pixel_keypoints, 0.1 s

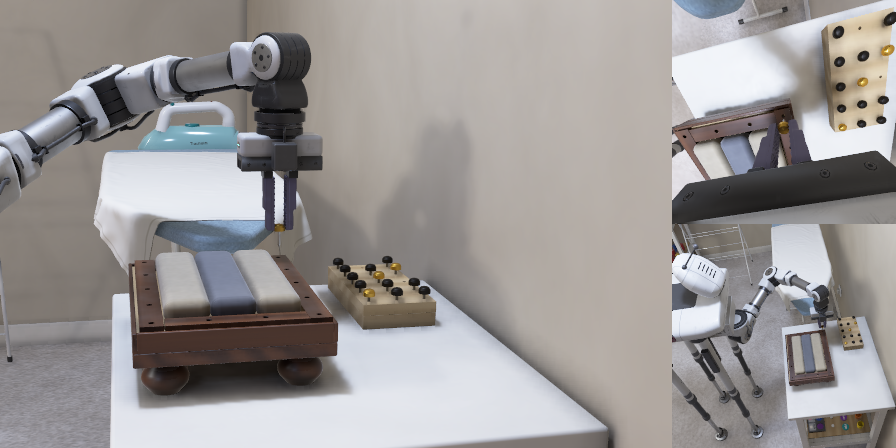R -79 -4 1225, -2 98 21, 97 -3 24, 15. Base. Camera 384, 2 -98 -20

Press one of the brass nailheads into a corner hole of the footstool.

R442372501434500502449500499
